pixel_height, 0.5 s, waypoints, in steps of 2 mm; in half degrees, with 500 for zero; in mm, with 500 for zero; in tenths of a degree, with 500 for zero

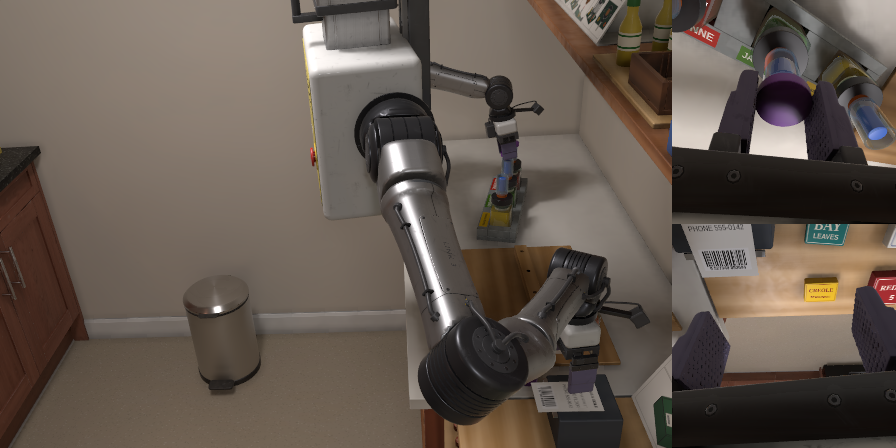R 315 795 895, 0 100 0, 8 0 -100, 94. L 406 818 1794, 17 99 0, 3 -1 -100, 38. Base. Camera 1861, -4 49 87, 100 8 0

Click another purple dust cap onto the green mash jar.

R567362533 L506154516501500503490 B500500500
